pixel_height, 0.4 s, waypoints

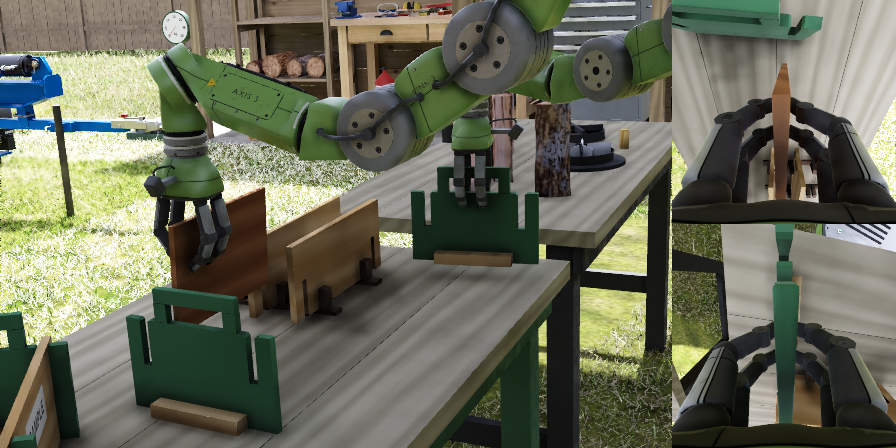R 222 440 1735, 0 100 -1, -28 -1 -96, 5, tips 19 -9 145, 18 12 145, -18 11 145, -18 -10 145. L -224 400 1330, -3 100 1, -89 -3 45, 2, tips 18 8 146, 18 -10 146, -18 -10 146, -18 8 145. Base. Camera 583, -2 26 96, 100 6 0

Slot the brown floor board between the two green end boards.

R484201125501520500495t500529482i500459471m500460472r500539472 L213187277511501522498t500471481i500541470m500541470r500461472 B500500500
